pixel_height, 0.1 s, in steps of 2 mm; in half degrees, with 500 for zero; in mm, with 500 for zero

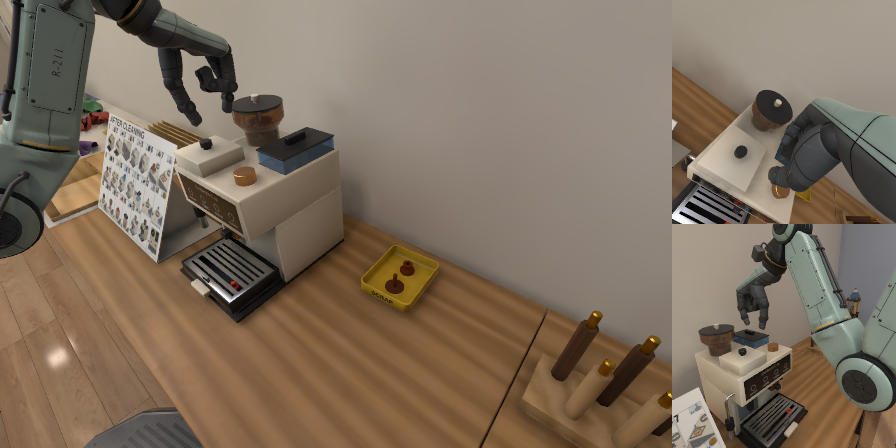R -234 186 606, 2 100 3, 64 -4 76, 29, tips 19 22 149, 19 87 150, 8 53 80, -13 51 73. Camera 1309, -3 60 80, 100 6 0

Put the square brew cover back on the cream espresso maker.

R225108566500507500515t500489500i500511500m499500507r500499504
